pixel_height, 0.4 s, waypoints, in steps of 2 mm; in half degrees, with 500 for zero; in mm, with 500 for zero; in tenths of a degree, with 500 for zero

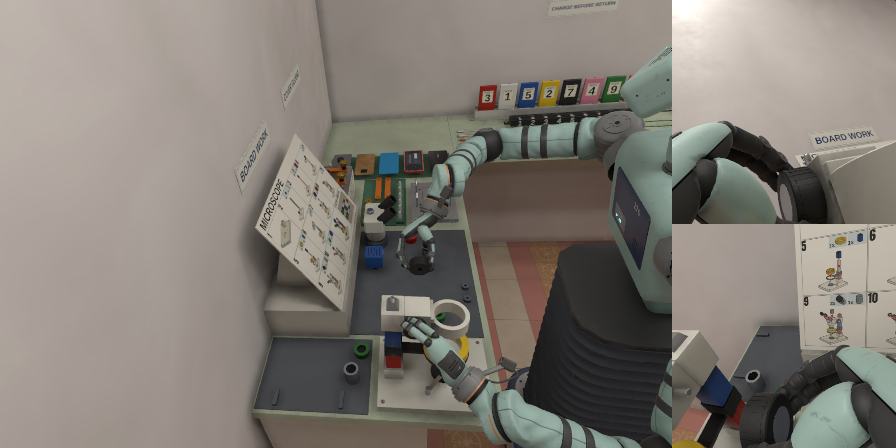R 104 661 674, 5 57 -82, -95 28 13, 35, tips 14 15 104, 17 63 105, 3 64 105. L 70 663 497, -49 28 82, 47 88 -2, 36, tips 13 -15 104, 18 -63 105, 4 -63 105. Base. Camera 1681, -8 62 78, 99 12 0

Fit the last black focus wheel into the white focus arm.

R412285509478504500485t502520495i500486497m500492498 L415329509500500500486t503479495i499513497m500507498
